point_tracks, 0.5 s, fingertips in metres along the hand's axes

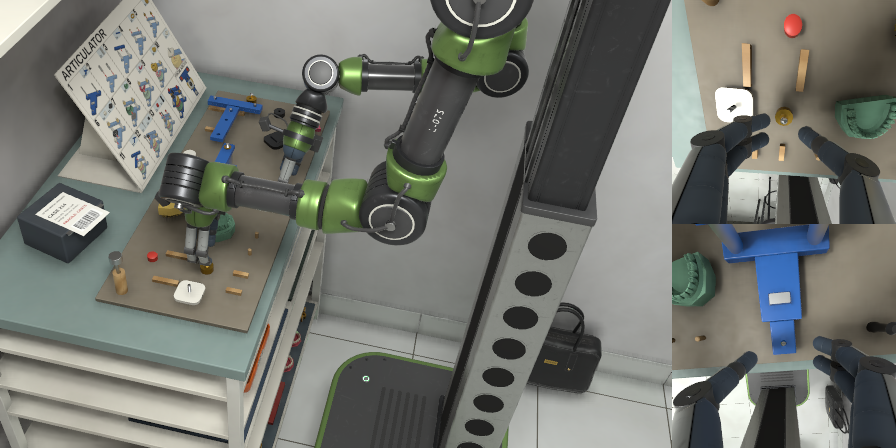R -107 -94 1582, -29 67 68, 20 -66 73, 61, tips 0 -38 145, 12 40 146, -12 40 146. L -244 46 1419, -7 73 68, 20 -66 73, 31, tips 0 24 145, 12 -23 146, -12 -23 146. Base. Camera 1947, 8 -73 -68
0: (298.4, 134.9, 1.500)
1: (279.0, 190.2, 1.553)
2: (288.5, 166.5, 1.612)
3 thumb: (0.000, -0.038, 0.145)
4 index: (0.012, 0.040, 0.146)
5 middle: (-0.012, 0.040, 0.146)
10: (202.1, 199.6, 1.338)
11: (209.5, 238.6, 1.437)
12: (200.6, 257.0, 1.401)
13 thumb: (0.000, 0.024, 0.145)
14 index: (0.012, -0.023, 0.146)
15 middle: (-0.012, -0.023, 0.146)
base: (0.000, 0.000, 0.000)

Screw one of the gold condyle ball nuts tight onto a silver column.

0: (293.4, 148.3, 1.525)
1: (275.7, 200.6, 1.582)
2: (284.0, 180.3, 1.632)
3 thumb: (0.000, -0.034, 0.145)
4 index: (0.012, 0.033, 0.146)
5 middle: (-0.012, 0.033, 0.146)
10: (202.0, 199.5, 1.338)
11: (209.4, 238.5, 1.438)
12: (200.4, 257.0, 1.400)
13 thumb: (0.000, 0.025, 0.145)
14 index: (0.012, -0.024, 0.147)
15 middle: (-0.012, -0.024, 0.146)
